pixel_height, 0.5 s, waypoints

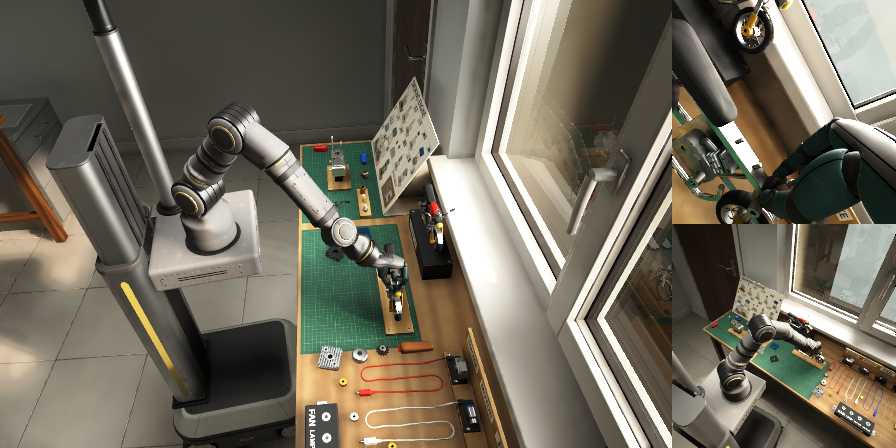R 101 884 720, 15 97 -21, 99 -13 10, 4, tips 13 29 104, 13 53 106, 6 38 56. Base. Camera 998, -3 68 73, 100 5 0

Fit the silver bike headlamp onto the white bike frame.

R395285113500500500505t500496500i501503500m500500501 B500500500
